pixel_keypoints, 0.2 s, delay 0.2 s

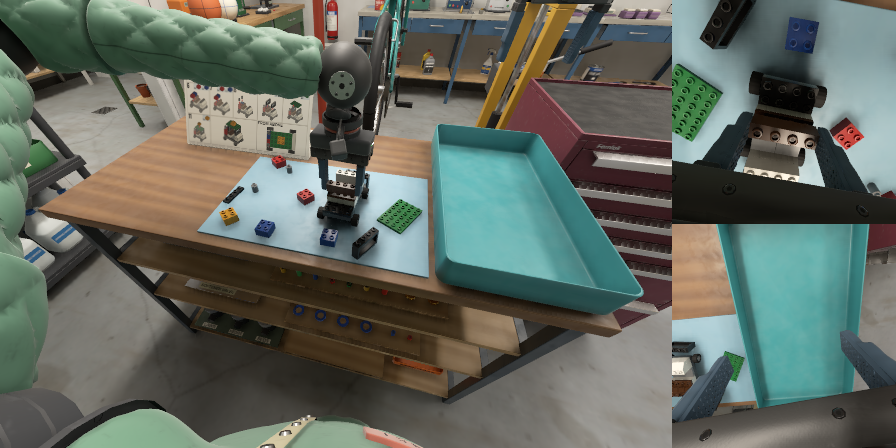R 377 -319 469, 0 69 72, 99 8 -8, 110. L 12 -81 532, 0 69 72, -95 -22 22, 63. Camera 415, 0 -69 -72

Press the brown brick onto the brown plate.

R743123501662245500735247500 L505365507488440503521450509
